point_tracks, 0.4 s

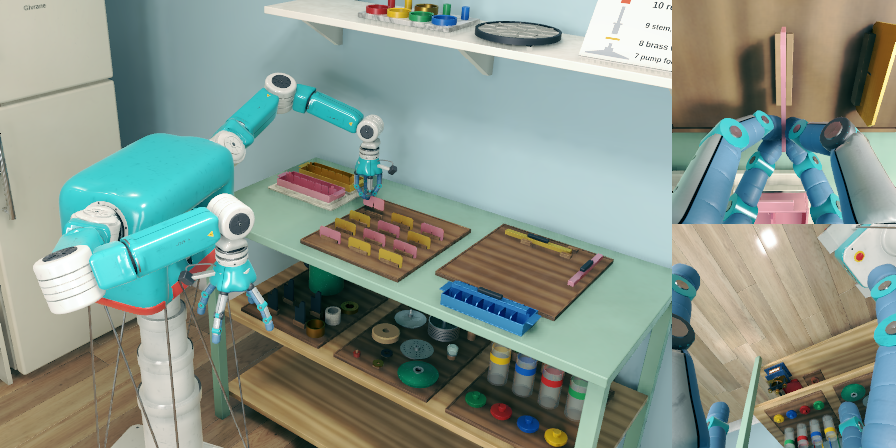R -194 178 1438, -2 90 44, 36 -41 84, 126, tips 0 -73 123, 72 0 123, 0 72 123, -72 0 123. L 95 -87 2290, -2 90 44, 11 44 -89, 0, tips 0 7 122, 7 0 122, 0 -7 122, -7 0 122. Base. Camera 1006, 2 -90 -44
0: (231.3, 261.3, 1.385)
1: (215.2, 336.6, 1.377)
2: (251.0, 297.4, 1.500)
3: (0.000, -0.073, 0.123)
4: (0.072, 0.000, 0.123)
5: (0.000, 0.072, 0.123)
6: (-0.072, 0.000, 0.123)
10: (368.1, 157.4, 2.237)
11: (366.8, 195.6, 2.281)
12: (365.8, 193.0, 2.299)
13: (0.000, 0.007, 0.122)
14: (0.007, 0.000, 0.122)
15: (0.000, -0.007, 0.122)
16: (-0.007, 0.000, 0.122)
base: (0.000, 0.000, 0.000)

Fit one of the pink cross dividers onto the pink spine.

0: (231.2, 261.3, 1.385)
1: (215.1, 336.5, 1.377)
2: (250.9, 297.3, 1.500)
10: (357.6, 142.9, 2.242)
11: (357.2, 181.3, 2.286)
12: (355.0, 178.8, 2.303)
13: (0.000, -0.013, 0.108)
14: (-0.021, 0.000, 0.099)
15: (0.000, 0.021, 0.099)
16: (0.021, 0.000, 0.099)
